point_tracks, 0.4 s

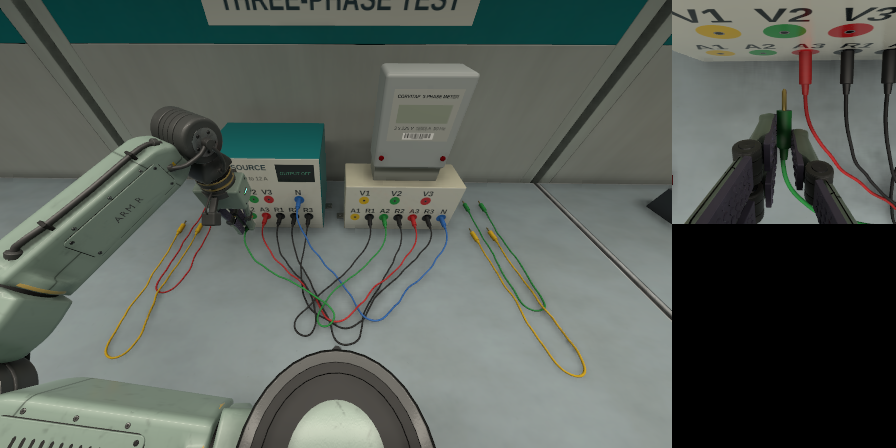R -219 -1 543, 1 54 84, 100 2 -2, 11. Base. Head 0 46. Camera 488, 0 -70 -72
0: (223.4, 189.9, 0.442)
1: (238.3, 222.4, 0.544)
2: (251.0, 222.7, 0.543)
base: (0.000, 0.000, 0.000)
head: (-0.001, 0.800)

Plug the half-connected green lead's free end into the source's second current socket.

0: (224.2, 194.8, 0.480)
1: (239.7, 224.3, 0.582)
2: (247.5, 224.5, 0.581)
